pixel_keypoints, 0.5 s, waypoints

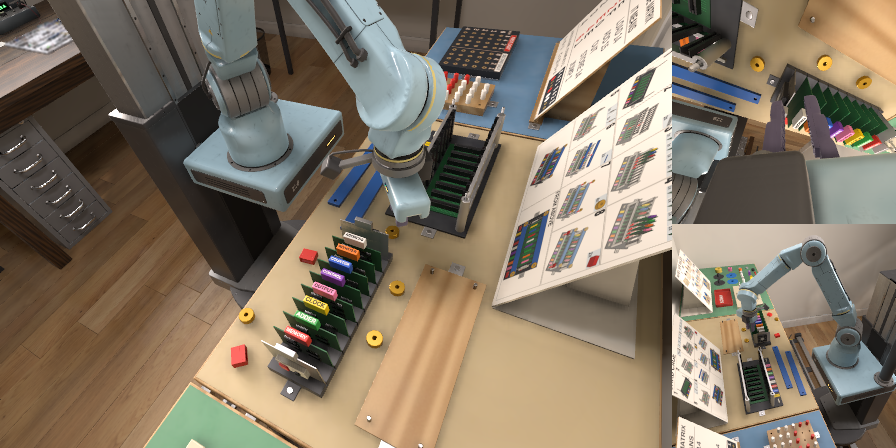R 93 -28 575, 11 62 78, 16 76 -63, 21. Base. Camera 567, -11 -64 -76

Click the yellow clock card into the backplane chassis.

R470492362491558383480591390
